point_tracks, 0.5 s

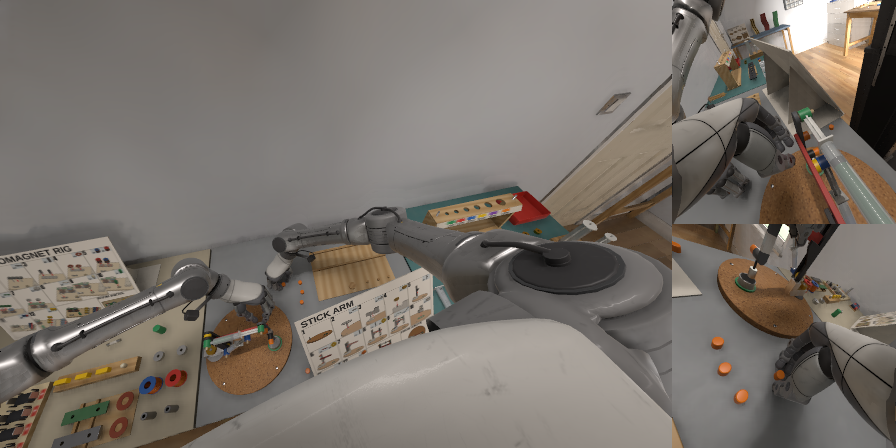R -207 233 882, -1 61 79, -73 54 -42, 19, tips 16 33 134, 25 69 136, 7 68 135, -11 44 71. L -227 278 664, 8 82 57, -97 21 -15, 11, tips 16 -37 134, 25 -64 135, 7 -64 135, -11 -65 131. Base. Head -24 52. Camera 856, 0 -61 -79
0: (276.2, 268.2, 0.788)
1: (286.4, 278.8, 0.891)
2: (278.2, 285.3, 0.874)
3: (0.016, 0.033, 0.134)
4: (0.025, 0.069, 0.136)
5: (0.007, 0.068, 0.135)
6: (-0.011, 0.044, 0.071)
10: (245.8, 290.6, 0.595)
11: (253.1, 318.2, 0.661)
12: (263.6, 315.4, 0.666)
13: (0.016, -0.037, 0.134)
14: (0.025, -0.064, 0.135)
15: (0.007, -0.064, 0.135)
16: (-0.011, -0.065, 0.131)
base: (0.000, 0.000, 0.000)
head: (-0.420, 0.908)

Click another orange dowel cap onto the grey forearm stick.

0: (276.3, 268.4, 0.788)
1: (285.1, 280.2, 0.888)
2: (279.8, 284.3, 0.878)
3: (0.016, 0.037, 0.134)
4: (0.026, 0.062, 0.135)
5: (0.007, 0.059, 0.135)
10: (245.7, 290.5, 0.596)
11: (253.0, 318.1, 0.662)
12: (263.6, 315.3, 0.666)
13: (0.017, -0.037, 0.134)
